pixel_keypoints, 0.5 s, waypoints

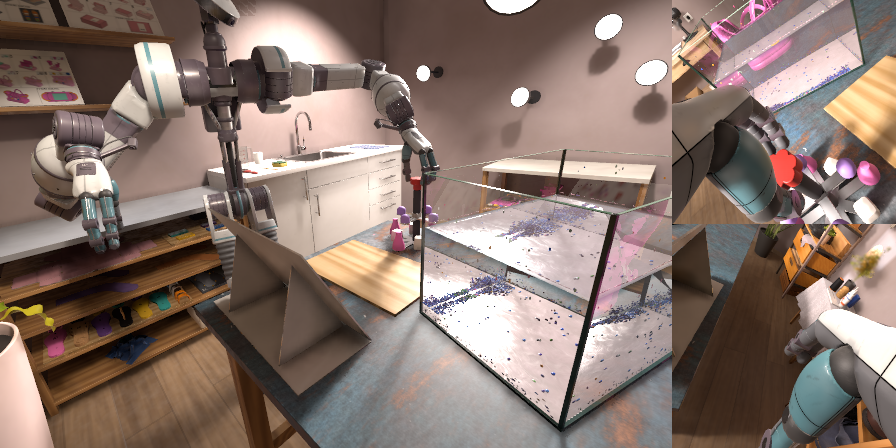R -508 19 692, 7 94 34, 47 27 -84, 119, tips 21 -14 152, 30 130 154, 6 130 155. L 279 -159 1051, 6 94 34, -50 -27 82, 58, tips 22 -19 153, 30 -97 154, 6 -97 155. Camera 470, -7 -94 -34

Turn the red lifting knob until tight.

R260434500t500500500i500500500m500500500 L581377497570431476590430520t500499500i500501500m500501500
